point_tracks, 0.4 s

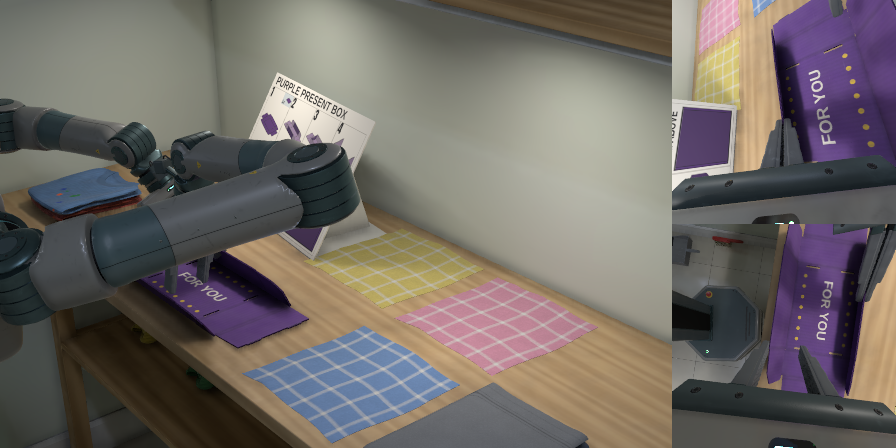R -263 98 1923, -15 81 57, 78 -26 56, 54. L -231 51 2121, 60 77 19, -70 63 -33, 2. Base. Camera 1754, -3 -91 -41
0: (190.5, 223.4, 1.854)
1: (167.4, 284.5, 1.902)
2: (203.6, 272.4, 1.944)
10: (177.3, 201.1, 2.098)
11: (212.1, 252.7, 2.117)
12: (220.4, 245.6, 2.125)
base: (0.000, 0.000, 0.000)

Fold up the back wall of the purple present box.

0: (174.6, 227.7, 1.866)
1: (158.7, 289.7, 1.913)
2: (186.7, 280.5, 1.945)
10: (177.5, 201.1, 2.098)
11: (212.8, 252.3, 2.118)
12: (220.4, 245.7, 2.125)
